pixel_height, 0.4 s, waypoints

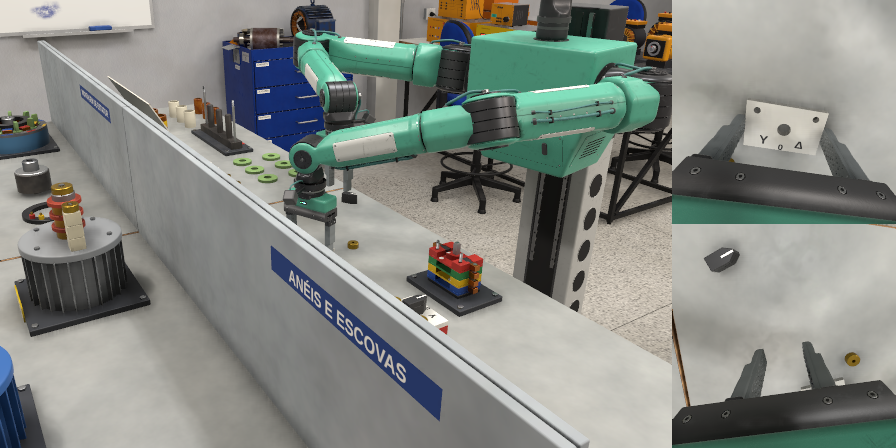R 10 521 1421, 0 100 0, 75 0 -66, 43. L -53 605 1259, 0 100 0, -83 0 56, 89. Base. Camera 622, 0 40 91, 100 -1 0

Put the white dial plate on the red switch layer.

R338182101 L312232046500500500490 B500500500
